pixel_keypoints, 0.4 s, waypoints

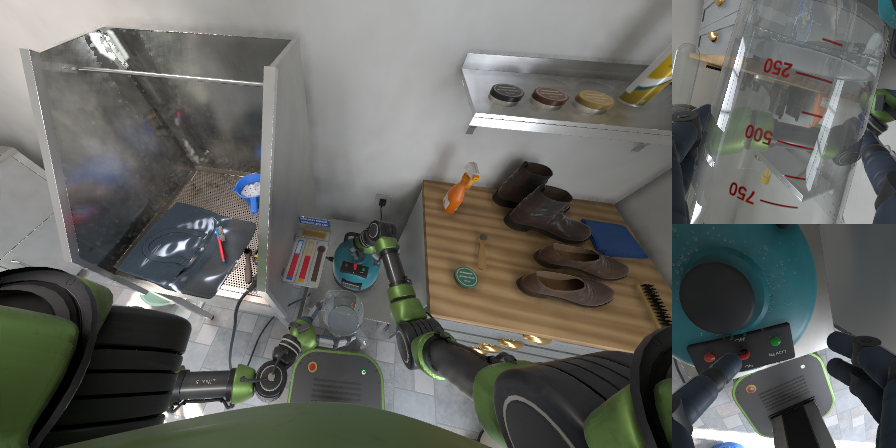R 128 150 956, 16 61 77, 92 18 -34, 67, tips 0 -43 146, 12 42 147, -12 42 146. L 13 277 662, 89 -22 40, -45 -62 64, 113, tips 0 67 147, 12 -60 149, -12 -67 148. Base. Head 5 55. Camera 1650, 0 -57 -82

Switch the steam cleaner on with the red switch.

R526534527519552524538560524t500500500i500501500m500500500 L465663499495613492513666507t500477504i500529501m500511503 B500500500 E499500
